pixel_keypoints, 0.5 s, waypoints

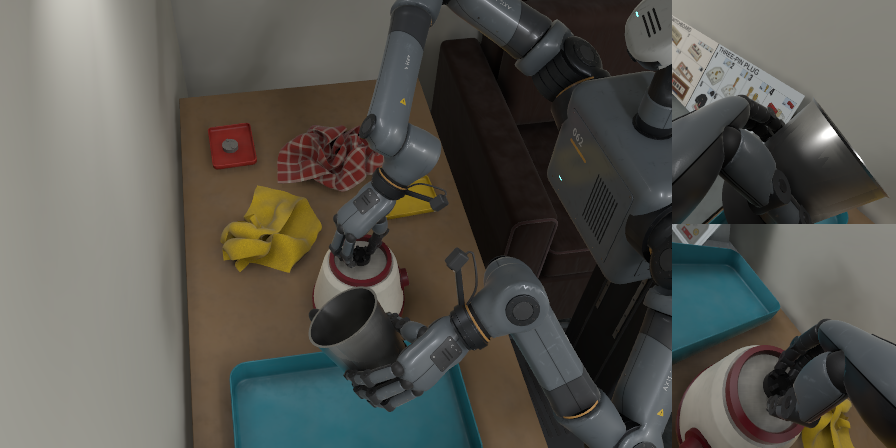R 43 52 1358, -2 64 77, -87 37 -33, 26, tips 16 24 124, 25 68 125, 6 65 124, -14 43 56. L 45 186 1055, -72 14 68, 41 -70 58, 90, tips 16 24 117, 27 -83 125, 6 -82 126, -16 -83 122. Camera 1241, 1 -64 -77

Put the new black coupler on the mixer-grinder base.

R526478501532543496515542506t504524492i499484495m500491497r500500500 L600694499544657495517740503t500477508i498526495m500516496r499506499
